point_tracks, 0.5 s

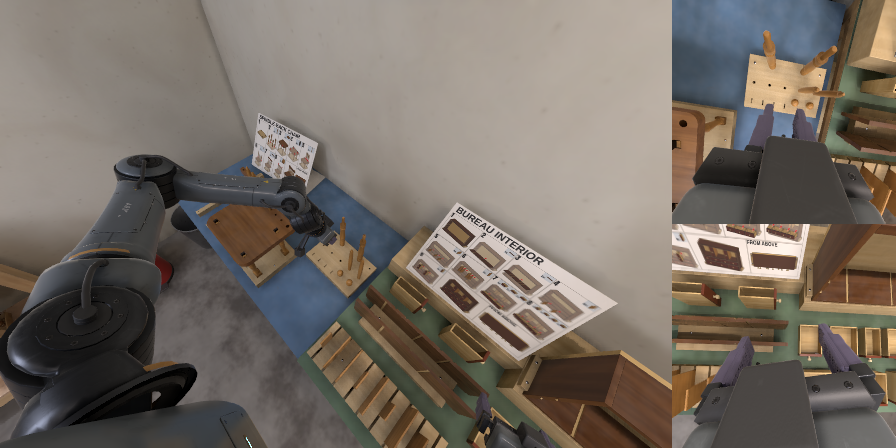R 352 396 471, 45 11 89, 81 38 -46, 94. L -25 45 807, 27 29 92, 70 60 -39, 30. Base. Head 46 57. Camera 997, 0 -54 -84
0: (525.7, 468.5, 0.365)
1: (478.8, 399.1, 0.497)
2: (543.8, 442.2, 0.445)
10: (316.0, 226.5, 0.697)
11: (332.9, 240.5, 0.798)
12: (323.0, 231.5, 0.817)
base: (0.000, 0.000, 0.000)
head: (0.804, 0.995)

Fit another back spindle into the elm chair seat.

0: (525.8, 468.7, 0.365)
1: (478.8, 399.1, 0.497)
2: (543.8, 442.2, 0.445)
10: (341.0, 244.8, 0.758)
11: (353.8, 255.6, 0.859)
12: (344.1, 246.8, 0.878)
head: (0.806, 0.995)
